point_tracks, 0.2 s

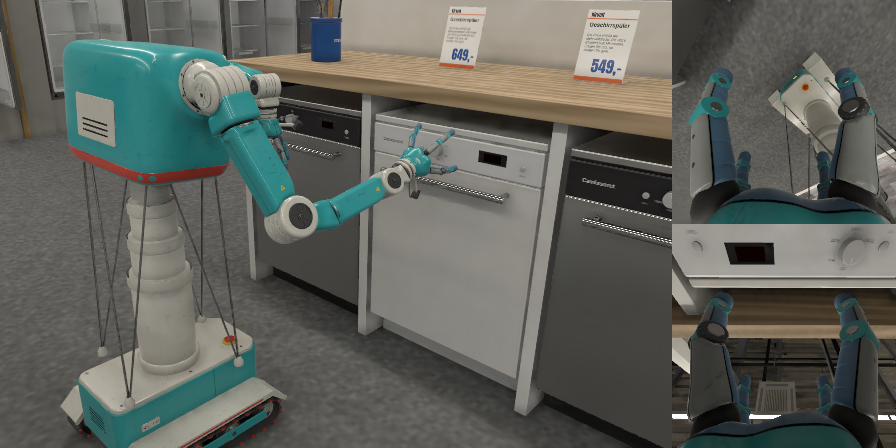R 267 -203 1572, 68 -49 55, -63 -77 9, 126, tips 0 -72 123, 72 0 123, 0 73 123, -73 0 123. L -197 -182 1711, 0 93 36, 72 26 -65, 126, tips 0 73 123, 73 0 123, 0 -73 123, -73 0 123. Camera 1222, 0 -93 -37
0: (407.8, 166.5, 1.506)
1: (452.9, 167.7, 1.565)
2: (417.4, 126.1, 1.578)
3: (0.000, -0.072, 0.123)
4: (0.072, 0.000, 0.123)
5: (0.000, 0.073, 0.123)
6: (-0.073, 0.000, 0.123)
10: (265.6, 118.9, 1.667)
11: (283.9, 164.9, 1.663)
12: (251.4, 155.5, 1.758)
13: (0.000, 0.073, 0.123)
14: (0.073, 0.000, 0.123)
15: (0.000, -0.073, 0.123)
16: (-0.073, 0.000, 0.123)

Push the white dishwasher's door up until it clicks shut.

done
